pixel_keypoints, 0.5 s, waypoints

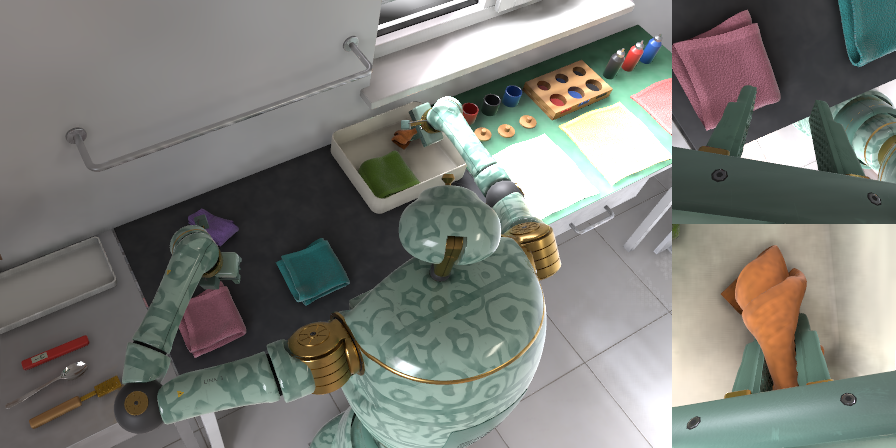R 222 -267 1911, -34 12 93, -40 -91 -3, 17. L -243 117 1405, 10 33 94, 99 0 -11, 45. Base. Camera 1451, 6 -56 -83

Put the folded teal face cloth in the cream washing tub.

R591343500577375500567342500 L372556500 B500500500
